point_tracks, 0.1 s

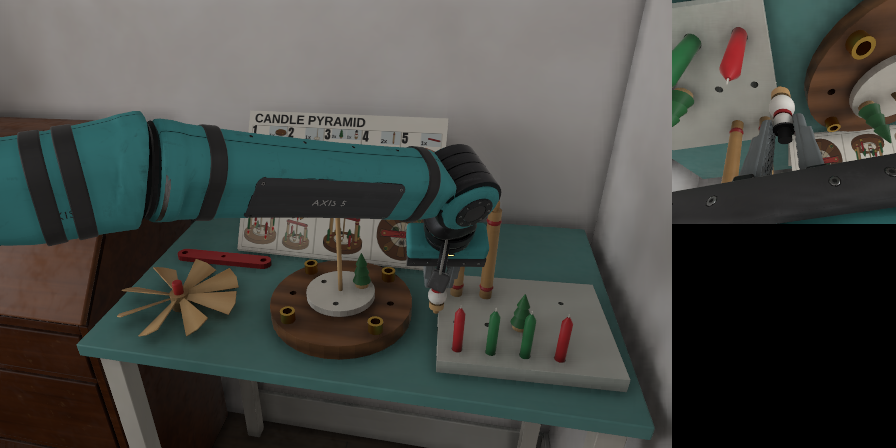R 163 87 840, 5 59 80, -100 -1 7, 22. Camera 1394, -4 -88 -48
0: (446.7, 234.1, 0.743)
1: (451.4, 278.1, 0.838)
2: (424.8, 277.8, 0.841)

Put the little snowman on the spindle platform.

0: (392.2, 222.8, 0.747)
1: (406.6, 269.7, 0.837)
2: (394.2, 267.4, 0.844)
